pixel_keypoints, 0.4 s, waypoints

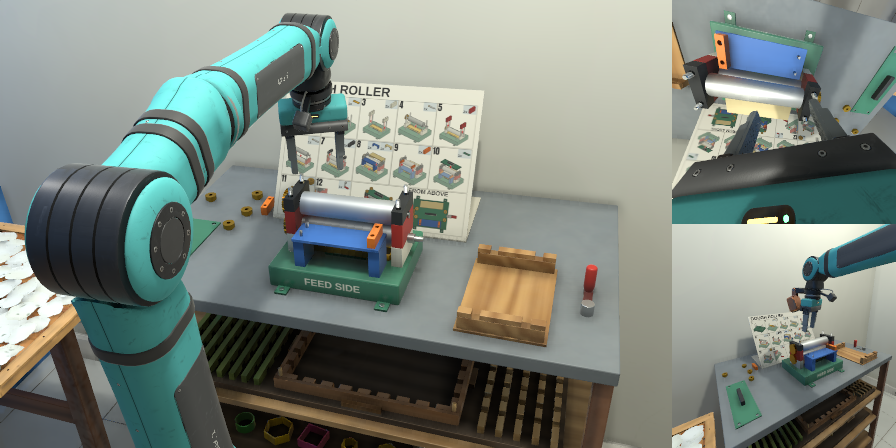R -33 -105 1195, 5 79 62, -99 10 -4, 68. Base. Camera 737, -5 -86 -50

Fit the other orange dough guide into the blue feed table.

R431297581456378583415397555 B500500500
